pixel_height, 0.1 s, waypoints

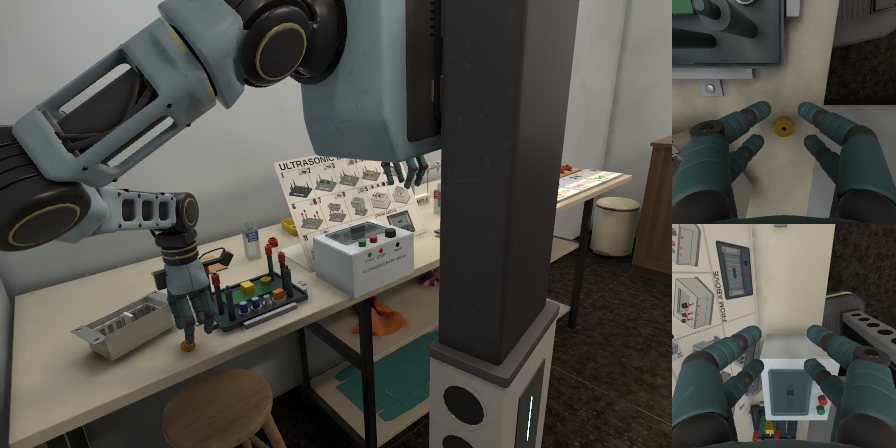R 161 252 1048, 0 100 0, 59 0 -80, 40, tips 18 -28 131, 19 29 131, -19 28 131, -19 -28 131. L -290 408 660, -1 100 0, 59 0 -81, 23, tips 18 20 131, 19 -19 131, -19 -28 131, -19 28 131. Base. Camera 453, -2 32 95, 100 7 0

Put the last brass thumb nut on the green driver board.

R403180200500500500499i500500500m500500501r500501500 L196336019501499500501t500500500i500499500m500501501r500500501 B500500500
